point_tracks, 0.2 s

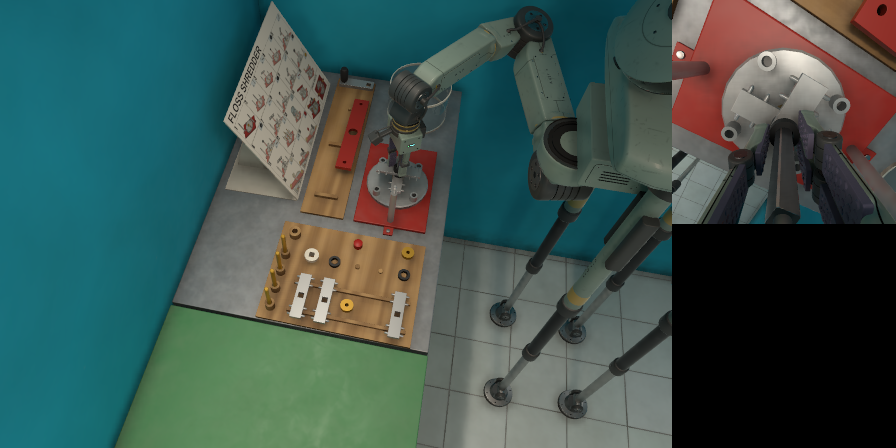R 156 -145 1417, 0 54 84, -31 -80 51, 25. Base. Camera 2009, 0 -54 -84
0: (403.4, 131.0, 1.316)
1: (402.0, 170.7, 1.406)
2: (395.3, 156.9, 1.429)
base: (0.000, 0.000, 0.000)

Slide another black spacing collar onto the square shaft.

0: (403.3, 131.2, 1.317)
1: (402.8, 172.6, 1.404)
2: (394.5, 155.6, 1.432)
